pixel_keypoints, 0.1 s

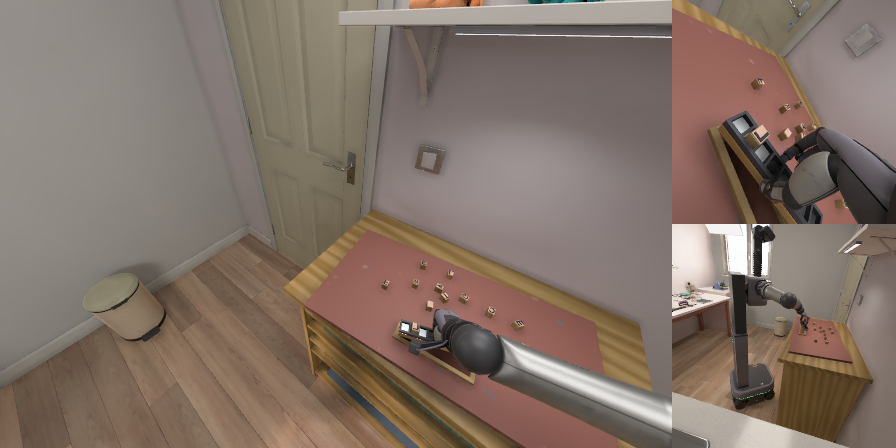R 236 266 558, 1 76 65, 26 -63 73, 15, tips 15 20 104, 12 58 105, 6 37 53, -9 36 47. Base. Head 0 40. Camera 1487, 0 -77 -64

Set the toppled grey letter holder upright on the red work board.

R614629492598675504599663482t501521493i504480493m500500500r500499500 E500500
